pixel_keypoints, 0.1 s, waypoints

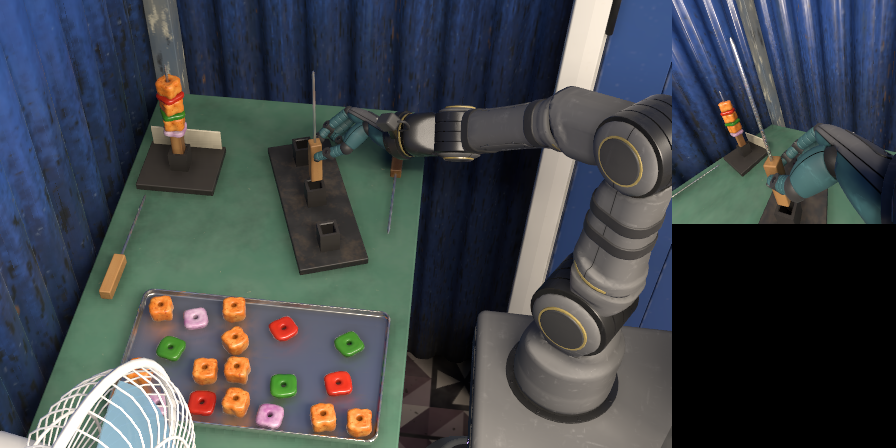R -25 -106 1347, -83 50 26, -22 -72 66, 4, tips 13 28 104, 13 51 105, 5 38 53. Base. Camera 1814, 0 -68 -74

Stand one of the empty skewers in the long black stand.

R552322501484396502480382500t503525489i505476488m500499501 B500500500
